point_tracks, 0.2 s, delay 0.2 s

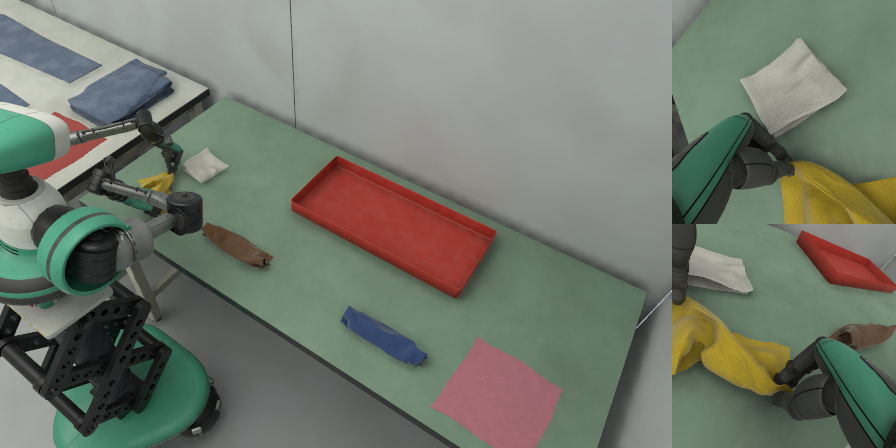R -604 -44 1675, -5 53 85, 98 -12 13, 0, tips 14 38 125, 25 49 125, 7 52 127, -10 41 57, -21 40 52. L -585 -189 1799, -24 83 51, -59 29 -75, 0, tips 14 -45 125, 16 -57 127, 6 -45 63, -10 -43 56, -22 -42 51. Base. Camera 1274, 3 -65 -76
0: (141.8, 188.2, 1.573)
1: (148.6, 209.9, 1.674)
2: (154.8, 209.2, 1.676)
3: (0.014, 0.038, 0.125)
4: (0.025, 0.049, 0.125)
5: (0.007, 0.052, 0.127)
6: (-0.010, 0.041, 0.057)
7: (-0.021, 0.040, 0.052)
10: (172.2, 138.7, 1.738)
11: (167.2, 170.2, 1.792)
12: (171.9, 169.0, 1.807)
13: (0.014, -0.045, 0.125)
14: (0.016, -0.057, 0.127)
15: (0.006, -0.045, 0.063)
16: (-0.010, -0.043, 0.056)
17: (-0.022, -0.042, 0.051)
base: (0.000, 0.000, 0.000)

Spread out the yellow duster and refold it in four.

0: (142.0, 188.1, 1.572)
1: (148.7, 209.9, 1.673)
2: (155.0, 209.1, 1.675)
3: (0.021, 0.080, 0.103)
4: (0.017, 0.029, 0.115)
5: (0.004, 0.031, 0.114)
6: (-0.010, 0.043, 0.056)
7: (-0.022, 0.042, 0.051)
10: (171.7, 138.2, 1.736)
11: (166.8, 169.8, 1.790)
12: (171.5, 168.5, 1.805)
13: (0.021, -0.086, 0.102)
14: (0.025, -0.014, 0.102)
16: (-0.010, -0.043, 0.055)
17: (-0.021, -0.041, 0.051)
